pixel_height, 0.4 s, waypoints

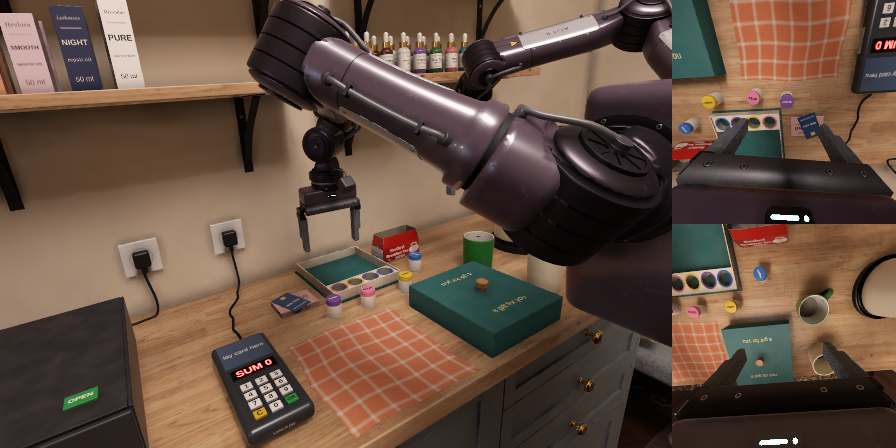R 304 223 885, 0 100 0, 87 0 50, 110. L -32 287 755, -1 100 7, -93 2 -37, 102. Base. Camera 478, -2 32 95, 100 8 0

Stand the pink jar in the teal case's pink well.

R468184255 L359268103525549504454 B500500500
